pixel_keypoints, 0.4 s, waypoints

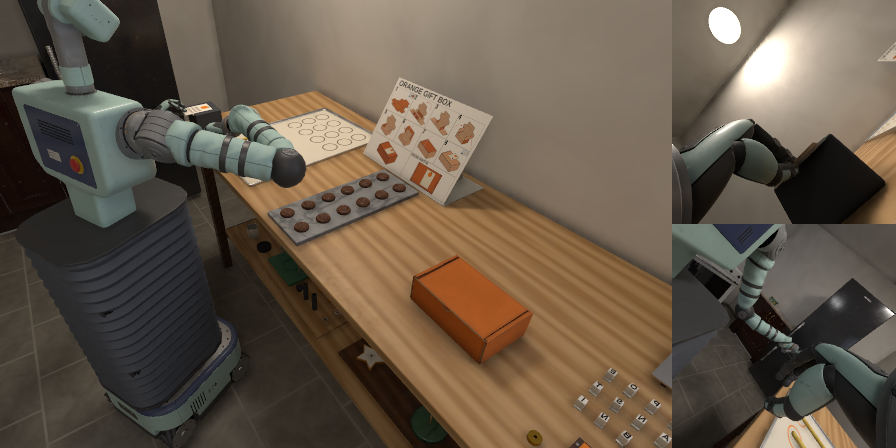R -394 -246 1335, -30 61 74, -75 -63 20, 25, tips 13 21 104, 17 58 105, 4 58 105. L -632 -469 1734, 75 2 66, -35 87 36, 0, tips 13 -33 104, 17 -43 106, 3 -44 105. Base. Camera 757, 0 -79 -61

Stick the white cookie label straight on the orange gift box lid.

R380340500t500500500i500500500m500499500 L317318496347332497348325497t502480491i499515493m501506497 B500501500
